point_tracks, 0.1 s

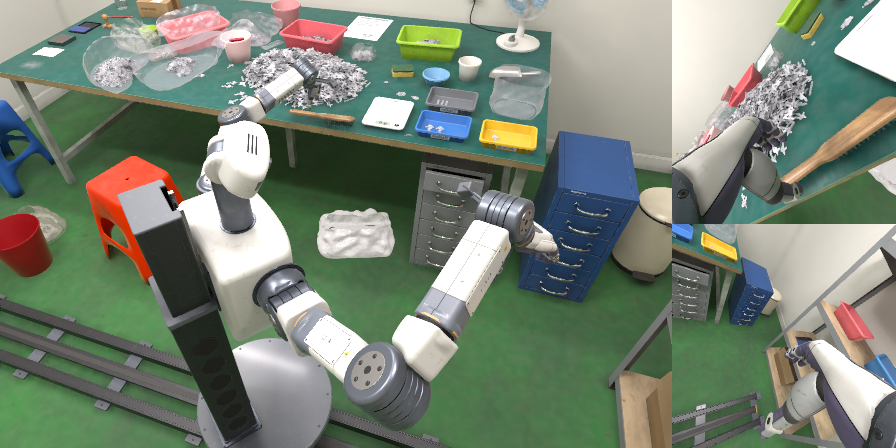R 354 78 921, 3 72 70, 85 -38 36, 96, tips 15 -12 123, 21 106 124, 4 106 125, -13 107 122, -28 104 102. L -92 -481 1826, -15 61 78, -27 73 -62, 66, tips 15 -7 124, 21 -88 126, 4 -88 125, -12 -88 122, -26 -86 110. Base. Camera 1252, -3 -72 -70
0: (530.0, 218.7, 0.837)
1: (492.2, 274.7, 0.900)
2: (534.4, 250.8, 0.941)
3: (0.015, -0.012, 0.123)
4: (0.021, 0.106, 0.124)
5: (0.004, 0.106, 0.125)
6: (-0.013, 0.107, 0.122)
7: (-0.028, 0.104, 0.102)
10: (315.1, 74.2, 1.733)
11: (308.1, 106.7, 1.800)
12: (314.8, 94.2, 1.853)
13: (0.015, -0.007, 0.124)
14: (0.021, -0.088, 0.126)
15: (0.004, -0.088, 0.125)
16: (-0.012, -0.088, 0.122)
17: (-0.026, -0.086, 0.110)
base: (0.000, 0.000, 0.000)

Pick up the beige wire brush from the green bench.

0: (529.9, 218.6, 0.837)
1: (492.2, 274.7, 0.900)
2: (534.3, 250.7, 0.941)
10: (315.2, 76.2, 1.738)
11: (308.5, 108.1, 1.807)
12: (314.7, 96.4, 1.857)
13: (0.015, -0.014, 0.124)
14: (0.021, -0.085, 0.125)
15: (0.004, -0.083, 0.125)
16: (-0.012, -0.083, 0.122)
17: (-0.027, -0.086, 0.109)
